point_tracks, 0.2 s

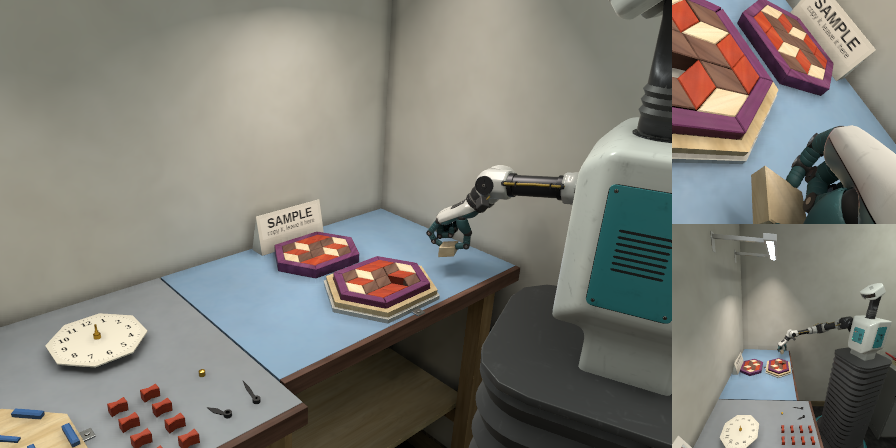R 291 63 1538, -1 92 39, -92 -17 36, 19, tips 17 23 107, 17 69 108, 6 44 66, -10 40 58, -21 40 53. Base. Camera 730, 2 -92 -39
0: (451.3, 204.2, 1.491)
1: (454.6, 248.7, 1.532)
2: (439.9, 246.0, 1.545)
3: (0.017, 0.023, 0.107)
4: (0.017, 0.069, 0.108)
5: (0.006, 0.044, 0.066)
6: (-0.010, 0.040, 0.058)
7: (-0.021, 0.040, 0.053)
base: (0.000, 0.000, 0.000)

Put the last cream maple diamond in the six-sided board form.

0: (445.4, 204.9, 1.475)
1: (445.6, 249.7, 1.516)
2: (437.0, 247.3, 1.528)
3: (0.017, 0.028, 0.105)
4: (0.018, 0.062, 0.106)
5: (0.006, 0.044, 0.064)
6: (-0.010, 0.041, 0.057)
7: (-0.021, 0.040, 0.052)
